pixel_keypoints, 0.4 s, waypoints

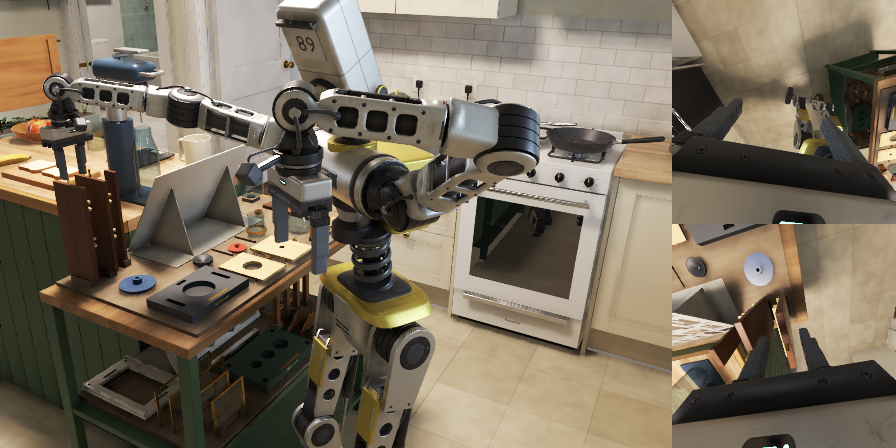R -649 -128 1520, -1 92 38, -51 33 -80, 42. L -54 36 897, -1 92 39, -50 -34 80, 110. Base. Camera 804, 1 -92 -38

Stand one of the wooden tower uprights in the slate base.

R235385516252449515231460516 L462418500 B500500500
